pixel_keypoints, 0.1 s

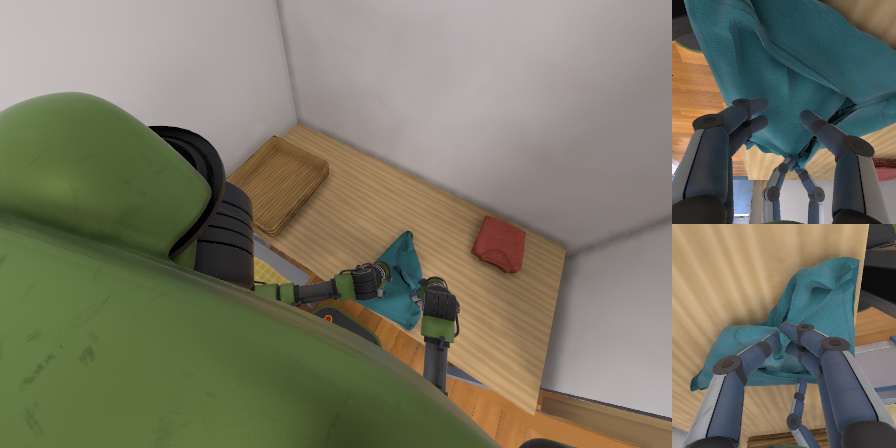R 291 254 819, -10 39 92, -66 66 -35, 0, tips 0 -9 146, 12 4 146, -12 5 147. L 180 229 847, 30 52 80, 48 -81 35, 34, tips 0 26 146, 12 -25 147, -12 -25 147. Base. Camera 924, 0 -45 -89

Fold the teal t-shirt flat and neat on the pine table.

R596597497582600498579606498t500525486i500484491m500479488 L540583497549587498542611494t500501499i500500500m500500500 B500500500
